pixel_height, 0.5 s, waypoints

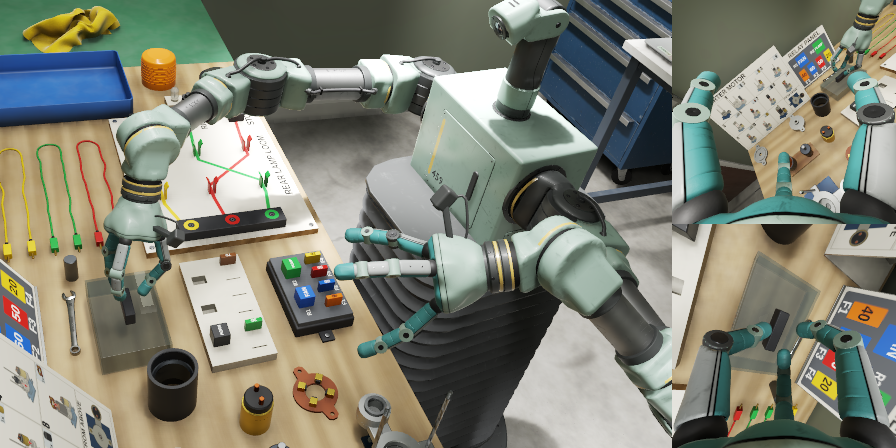R -196 873 803, -7 91 -41, -94 -20 -29, 34, tips 0 -25 147, 22 12 146, -22 12 146. L 121 604 597, -94 35 1, -1 -6 100, 142, tips 0 82 147, 71 -41 147, -71 -41 147. Base. Camera 971, 10 65 75, 99 -16 0

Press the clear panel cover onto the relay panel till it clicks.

R122288094500501501501t500500500i500500500m500500500 L356284367500500500500 B500500500
